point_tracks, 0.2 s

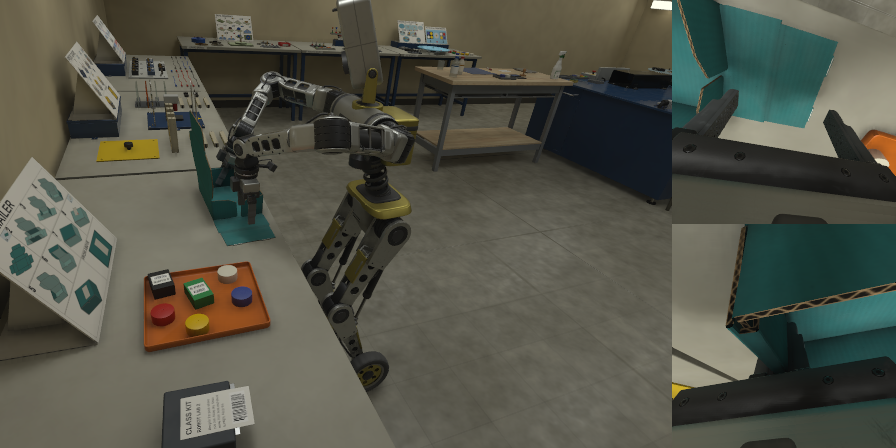R -441 -163 1561, -51 82 25, 44 50 -75, 9. L -274 -41 1271, -13 83 54, 43 54 -73, 103. Base. Camera 708, 9 -86 -50
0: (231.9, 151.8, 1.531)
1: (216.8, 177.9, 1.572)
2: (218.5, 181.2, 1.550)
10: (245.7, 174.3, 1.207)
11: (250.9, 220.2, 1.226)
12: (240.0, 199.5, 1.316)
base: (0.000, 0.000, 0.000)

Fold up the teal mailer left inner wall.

0: (231.5, 156.4, 1.539)
1: (216.7, 182.4, 1.579)
2: (217.9, 184.8, 1.564)
10: (246.7, 188.7, 1.218)
11: (252.7, 234.5, 1.236)
12: (241.1, 212.0, 1.330)
